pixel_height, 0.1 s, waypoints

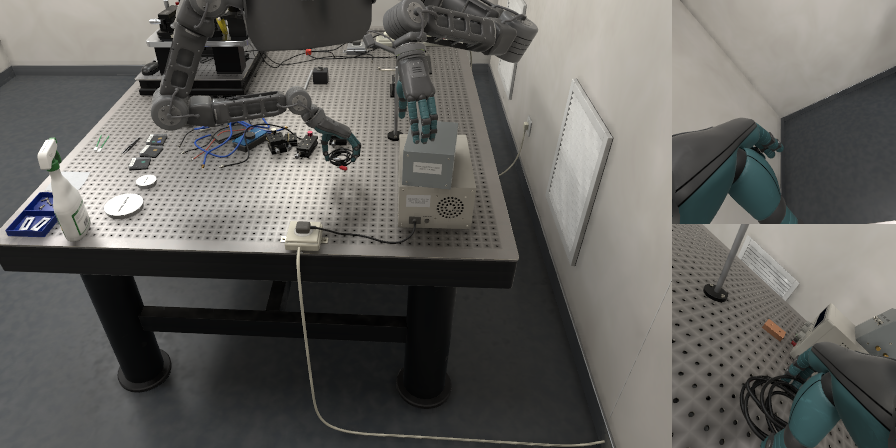R -22 870 1469, 5 100 -7, 100 -5 2, 66, tips 15 8 125, 21 89 126, 4 88 125, -13 85 122. L 139 572 1086, 0 100 0, -21 0 98, 96, tips 15 12 123, 21 -106 124, 4 -106 125, -13 -107 122. Base. Camera 941, -2 61 79, 100 4 0

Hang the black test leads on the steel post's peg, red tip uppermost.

R342141112483484485486t501530495i500481499m500489499r500497500 L409124369 B500500500
